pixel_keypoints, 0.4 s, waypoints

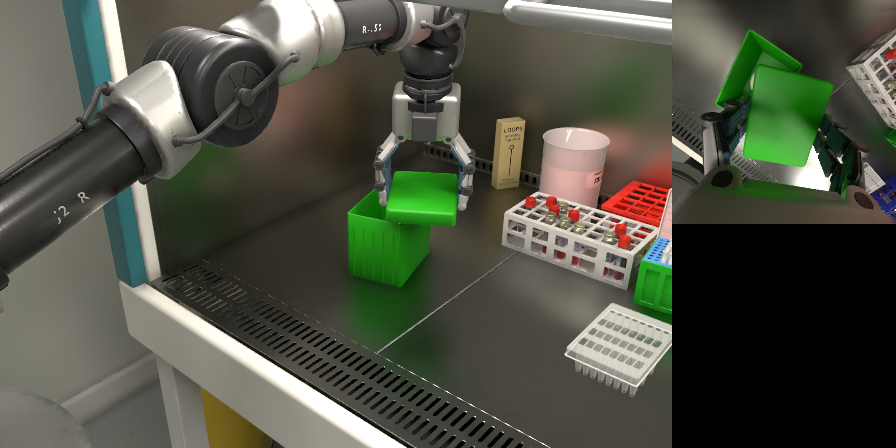R 124 -44 989, 4 82 57, 99 6 -16, 94. Camera 562, -3 -89 -46

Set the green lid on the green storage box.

R557330537525432544591452524
